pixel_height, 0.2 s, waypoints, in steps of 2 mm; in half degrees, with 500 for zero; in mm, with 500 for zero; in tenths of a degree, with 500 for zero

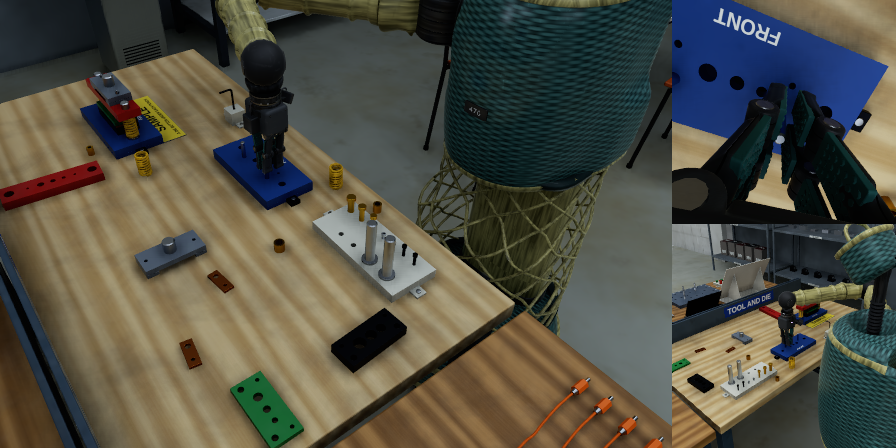R -138 745 1036, -1 100 0, 65 1 -76, 9. Base. Camera 1632, 1 67 74, 100 -1 0

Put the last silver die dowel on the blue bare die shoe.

R269164438501500499491 B500500500
